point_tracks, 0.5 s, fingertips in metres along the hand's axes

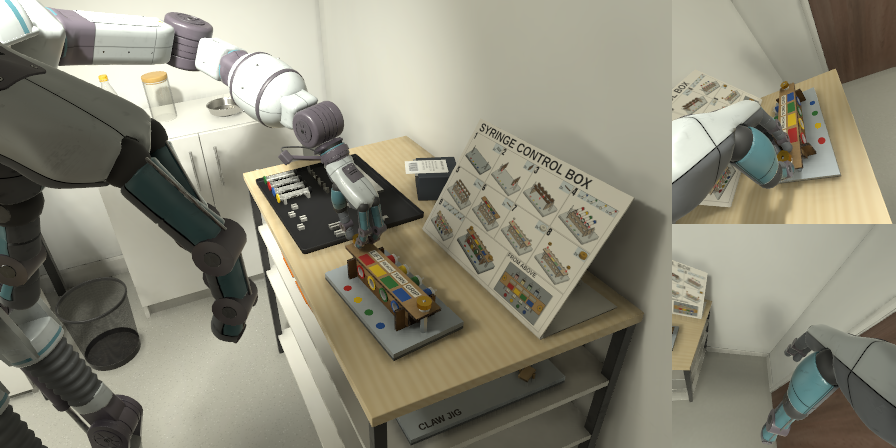R -131 40 313, 7 84 54, 99 2 -16, 119, tips 21 -14 152, 30 130 154, 6 130 155. L 46 25 1107, 7 83 55, -71 -34 61, 16, tips 23 -40 152, 33 -75 154, 9 -78 154. Base. Camera 729, -7 -84 -54
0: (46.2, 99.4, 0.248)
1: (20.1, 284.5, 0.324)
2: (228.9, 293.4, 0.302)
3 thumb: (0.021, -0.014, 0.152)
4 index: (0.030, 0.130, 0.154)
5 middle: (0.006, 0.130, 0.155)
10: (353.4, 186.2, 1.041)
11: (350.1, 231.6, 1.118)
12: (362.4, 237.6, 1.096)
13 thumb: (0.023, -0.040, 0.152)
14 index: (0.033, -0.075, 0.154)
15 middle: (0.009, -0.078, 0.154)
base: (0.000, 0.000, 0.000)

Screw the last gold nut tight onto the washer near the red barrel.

0: (47.1, 99.5, 0.248)
1: (20.7, 284.4, 0.324)
2: (229.5, 293.3, 0.302)
10: (355.0, 185.5, 1.043)
11: (356.3, 231.2, 1.118)
12: (358.5, 236.5, 1.100)
13 thumb: (0.023, -0.062, 0.144)
14 index: (0.032, -0.064, 0.150)
15 middle: (0.009, -0.067, 0.150)
